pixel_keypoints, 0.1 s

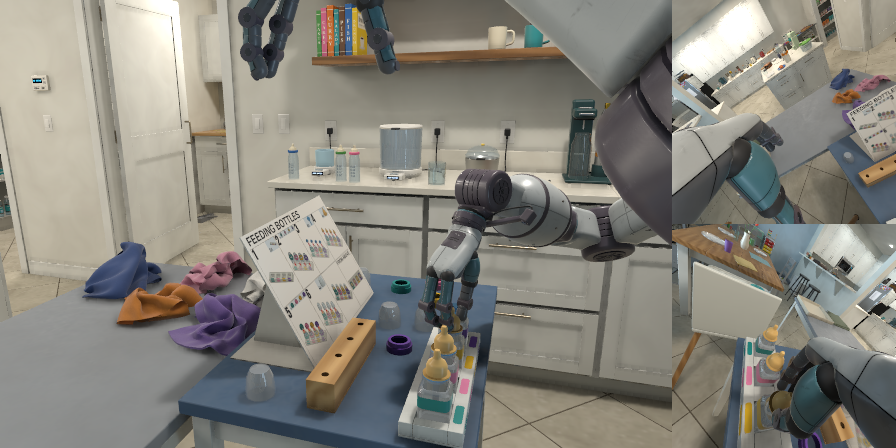R 217 173 966, 3 97 24, -76 18 -63, 30, tips 21 29 153, 30 79 155, 6 80 155. L -13 -182 575, 2 97 25, 96 5 -28, 119, tips 22 14 152, 30 -130 154, 6 -130 154. Base. Camera 535, -2 -97 -25

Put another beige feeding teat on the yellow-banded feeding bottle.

R616539498625623504603638492t501491500i500513500m500513500 L484109500 B500500500
